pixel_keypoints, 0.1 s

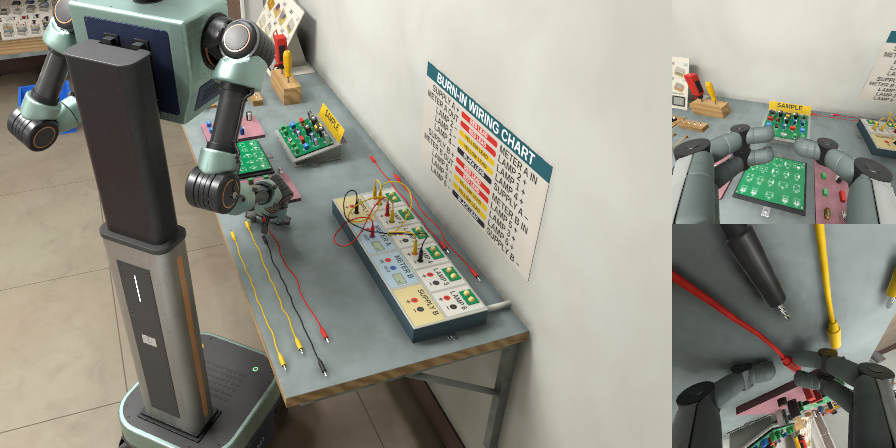R -205 -9 2036, -20 33 92, -96 -24 -13, 17, tips 0 -17 129, 12 17 130, -12 17 131. L -392 -434 2082, 82 -1 57, 49 51 -70, 18, tips 0 18 130, 12 -17 130, -12 -17 130. Base. Camera 1197, 0 -81 -59

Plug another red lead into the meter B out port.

R435475501434497501425494501t500504501i500496501m500495500 L333278500374290499368281502t500501499i500500500m500500500 B500500500
